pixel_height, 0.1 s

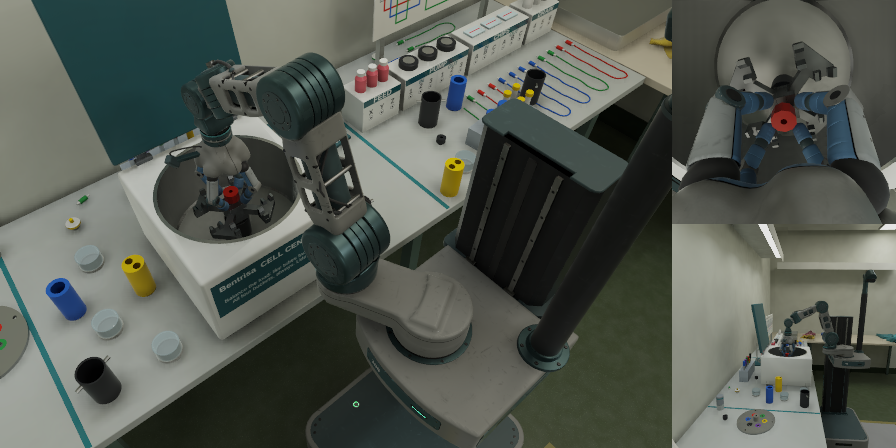R -239 852 796, 0 100 0, 36 0 93, 45, tips 0 -32 158, 32 0 157, 0 32 157, -32 0 157. Base. Camera 1053, -1 77 64, 100 1 0

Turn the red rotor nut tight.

R230192201500445500501t500500500i500500500m500500500r500500500 B500500500
